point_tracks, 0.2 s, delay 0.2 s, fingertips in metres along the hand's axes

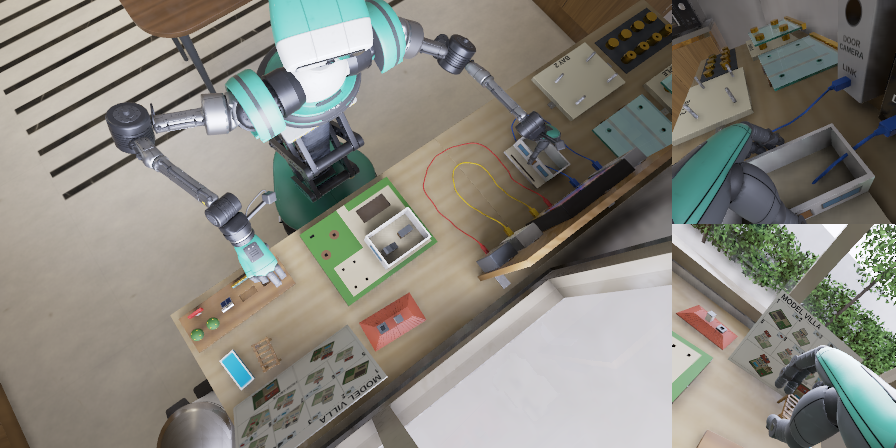R -160 117 990, 9 41 91, 56 73 -39, 32, tips 15 23 124, 23 70 125, 7 71 125, -10 40 66, -22 39 59. L 709 -245 1320, 19 51 84, -82 56 -15, 96, tips 15 10 123, 21 -104 125, 4 -104 125, -12 -105 122, -28 -103 103. Base. Camera 1261, 1 -26 -97
0: (260.2, 252.4, 0.881)
1: (267.6, 260.5, 1.000)
2: (277.7, 276.3, 0.980)
3 thumb: (0.015, 0.023, 0.124)
4 index: (0.023, 0.070, 0.125)
5 middle: (0.007, 0.071, 0.125)
6 ring: (-0.010, 0.040, 0.066)
7 little: (-0.022, 0.039, 0.059)
10: (551.6, 126.1, 1.219)
11: (529.4, 160.4, 1.311)
12: (554.3, 142.5, 1.329)
13 thumb: (0.015, 0.010, 0.123)
14 index: (0.021, -0.104, 0.125)
15 middle: (0.004, -0.104, 0.125)
16 ring: (-0.012, -0.105, 0.122)
17 little: (-0.028, -0.103, 0.103)
base: (0.000, 0.000, 0.000)

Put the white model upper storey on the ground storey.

0: (260.1, 252.4, 0.881)
1: (267.6, 260.5, 1.000)
2: (277.6, 276.2, 0.980)
5 middle: (0.007, 0.070, 0.125)
10: (551.6, 126.2, 1.220)
11: (530.9, 159.3, 1.312)
12: (552.7, 143.7, 1.328)
13 thumb: (0.015, 0.000, 0.124)
14 index: (0.021, -0.095, 0.126)
15 middle: (0.004, -0.096, 0.125)
16 ring: (-0.012, -0.096, 0.122)
17 little: (-0.028, -0.101, 0.104)
